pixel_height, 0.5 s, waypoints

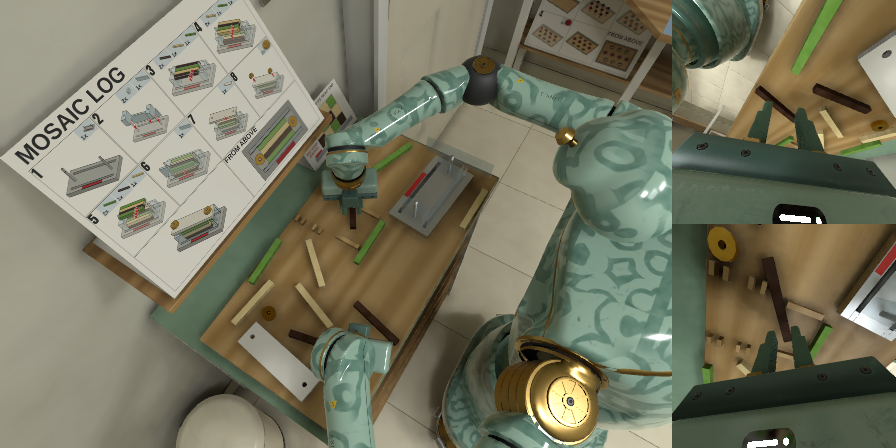R -31 901 542, 0 100 0, 100 0 1, 20. L -11 864 225, 13 93 33, -98 7 21, 32. Base. Camera 972, -6 87 49, 100 7 0

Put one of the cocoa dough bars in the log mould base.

R351208069500500500500 L350392072509519505500 B500500500
